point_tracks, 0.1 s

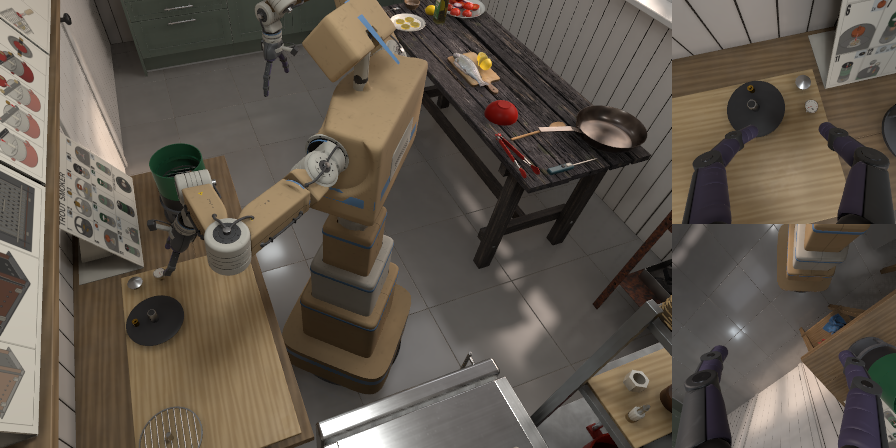R -198 -479 1582, -1 64 77, -39 71 -59, 126, tips 0 -74 146, 0 74 147. L -456 96 1284, -52 60 61, -16 -76 62, 71, tips 0 49 146, 0 -38 147. Base. Camera 2148, 2 -64 -77
0: (272.3, 46.1, 1.490)
1: (285.3, 68.1, 1.625)
2: (265.1, 91.2, 1.539)
3: (0.000, -0.074, 0.146)
4: (0.000, 0.074, 0.147)
10: (180.7, 232.4, 1.211)
11: (167.5, 245.3, 1.312)
12: (165.5, 272.6, 1.256)
13: (0.000, 0.049, 0.146)
14: (0.000, -0.038, 0.147)
base: (0.000, 0.000, 0.000)

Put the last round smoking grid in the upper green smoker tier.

0: (272.3, 46.1, 1.489)
1: (285.3, 68.2, 1.625)
2: (265.1, 91.3, 1.538)
10: (181.1, 250.6, 1.196)
11: (166.1, 267.0, 1.287)
12: (166.8, 289.3, 1.242)
13: (0.000, 0.040, 0.146)
14: (0.000, -0.026, 0.147)
